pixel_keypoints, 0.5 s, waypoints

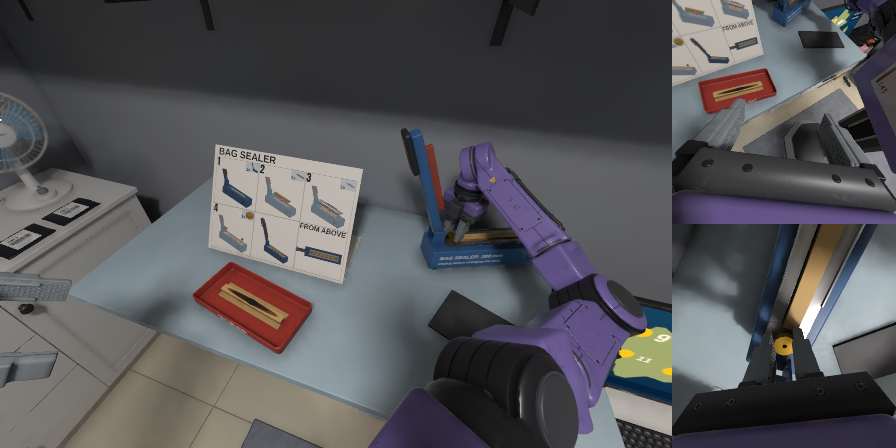R 315 24 761, 1 76 65, 56 54 -63, 24. L -315 109 311, 69 22 69, 50 54 -68, 94. Base. Camera 1452, 0 -76 -65

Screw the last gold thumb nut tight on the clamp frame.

R630459493619508490615520498 L085650498202716498222593498 B500500500
